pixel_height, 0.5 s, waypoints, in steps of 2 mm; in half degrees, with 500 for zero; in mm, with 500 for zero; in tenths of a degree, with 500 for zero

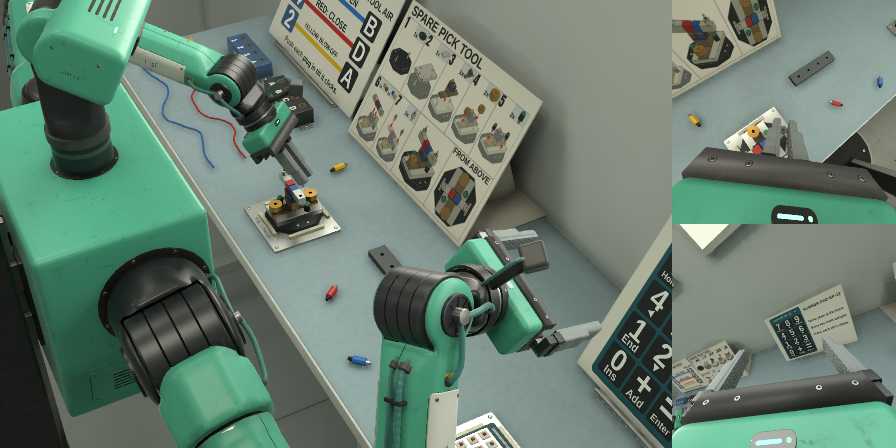R 214 764 814, 72 40 57, 46 34 -82, 110. L -84 1111 1476, 54 82 -18, -32 0 -95, 10. Base. Camera 2125, -1 64 77, 100 2 0

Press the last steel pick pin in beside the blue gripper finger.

R556284680500500500500 L299179498500500500490 B500500500
